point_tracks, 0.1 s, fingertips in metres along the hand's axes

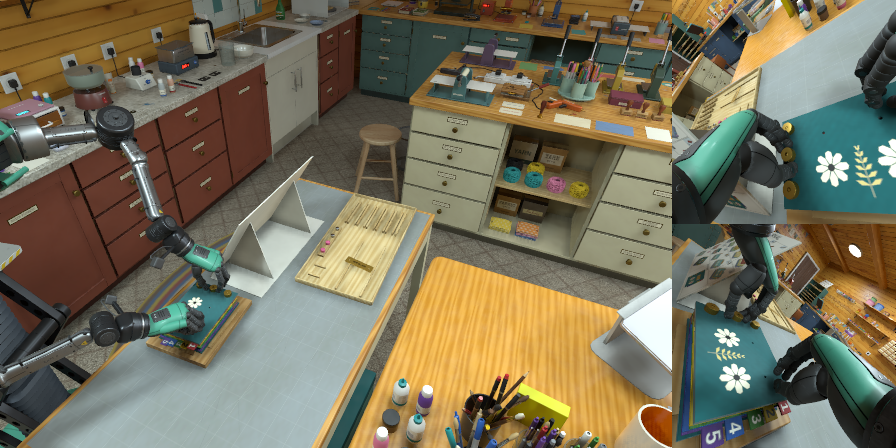R -364 267 1110, 36 58 73, 76 -64 14, 3, tips 15 38 124, 23 56 126, 6 56 126, -10 40 66, -21 39 60. L -349 177 1228, 0 79 62, -100 -3 3, 20, tips 15 -27 125, 23 -63 126, 6 -62 126, -10 -43 56, -22 -42 51. Base. Camera 977, 1 -79 -61
0: (162.5, 306.5, 1.022)
1: (189.2, 330.2, 1.108)
2: (196.3, 324.2, 1.112)
3 thumb: (0.015, 0.038, 0.124)
4 index: (0.023, 0.056, 0.126)
5 middle: (0.006, 0.056, 0.126)
6 ring: (-0.010, 0.040, 0.066)
7 little: (-0.021, 0.039, 0.060)
10: (204.2, 254.1, 1.154)
11: (204.9, 285.3, 1.229)
12: (219.0, 285.7, 1.227)
13 thumb: (0.015, -0.027, 0.125)
14 index: (0.023, -0.063, 0.126)
15 middle: (0.006, -0.062, 0.126)
16 ring: (-0.010, -0.043, 0.056)
17 little: (-0.022, -0.042, 0.051)
base: (0.000, 0.000, 0.000)

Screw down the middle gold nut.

0: (162.9, 308.9, 1.026)
1: (186.6, 334.6, 1.111)
2: (198.6, 324.7, 1.117)
3 thumb: (0.016, 0.023, 0.127)
4 index: (0.023, 0.055, 0.125)
5 middle: (0.006, 0.055, 0.126)
6 ring: (-0.010, 0.041, 0.066)
10: (204.5, 253.7, 1.153)
11: (204.6, 287.7, 1.219)
12: (220.5, 282.6, 1.235)
13 thumb: (0.015, -0.030, 0.124)
14 index: (0.023, -0.063, 0.125)
15 middle: (0.006, -0.065, 0.125)
16 ring: (-0.010, -0.040, 0.063)
17 little: (-0.021, -0.040, 0.058)
